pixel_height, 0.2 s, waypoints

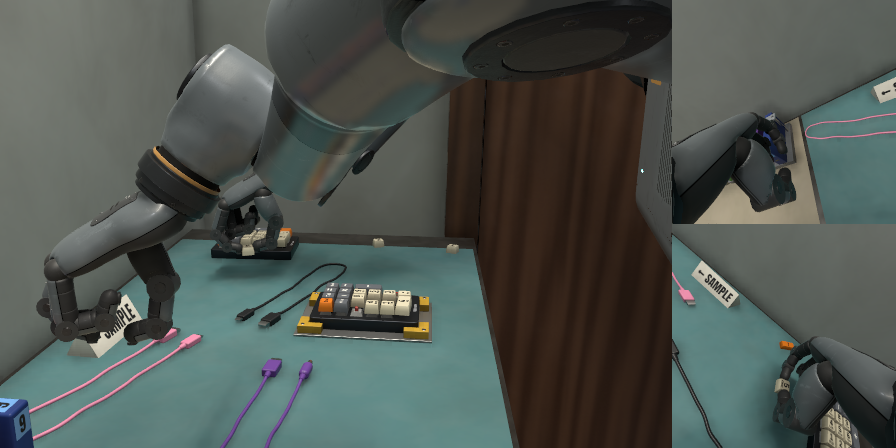R -135 308 990, 0 100 -1, -100 0 6, 4, tips 17 31 107, 25 59 109, 6 44 66, -13 41 59. L -184 240 517, -1 100 0, 99 1 16, 9, tips 17 -28 108, 26 -64 109, 6 -44 74, -13 -40 67. Camera 348, 0 26 97, 100 0 0

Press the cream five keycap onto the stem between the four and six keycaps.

R259246054500482500496t501503498i500496498m500500500r500500500 L111344109500500500501t500500500i500501500m500500500r500500499
